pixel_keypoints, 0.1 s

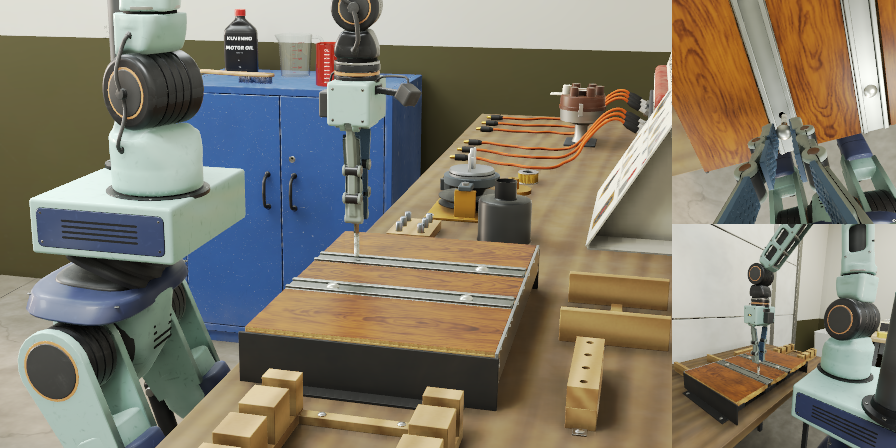R 30 -25 1503, 0 96 26, -29 25 -92, 16. Base. Camera 521, 0 -96 -26

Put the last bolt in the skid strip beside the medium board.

R521350503523471498519476508
